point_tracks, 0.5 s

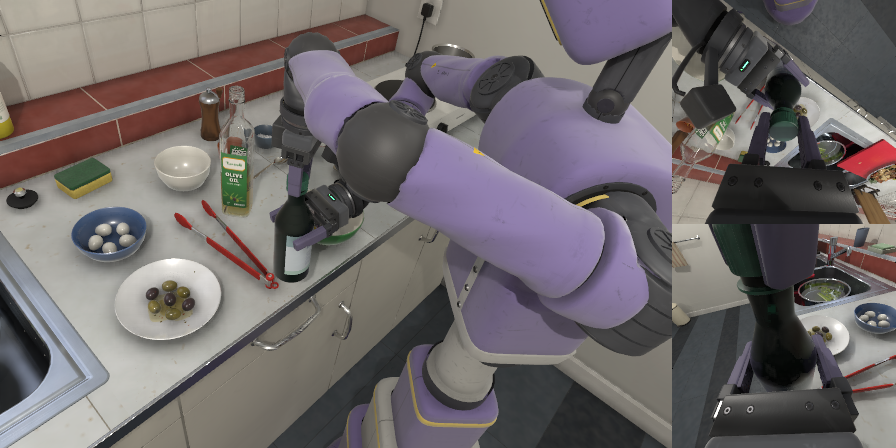R -74 7 733, -82 44 -37, -57 -61 54, 62. L -53 -64 675, -14 74 66, -27 61 -74, 31. Camera 706, 14 -72 -68
0: (349.5, 195.4, 0.777)
1: (301.9, 244.0, 0.711)
2: (275.0, 212.0, 0.756)
10: (306.6, 103.9, 0.595)
11: (292.6, 188.7, 0.656)
12: (304.2, 169.8, 0.693)

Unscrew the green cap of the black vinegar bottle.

0: (350.3, 196.1, 0.776)
1: (300.9, 242.6, 0.713)
2: (277.2, 214.1, 0.751)
10: (306.1, 103.3, 0.594)
11: (303.1, 181.2, 0.670)
12: (294.0, 174.0, 0.680)
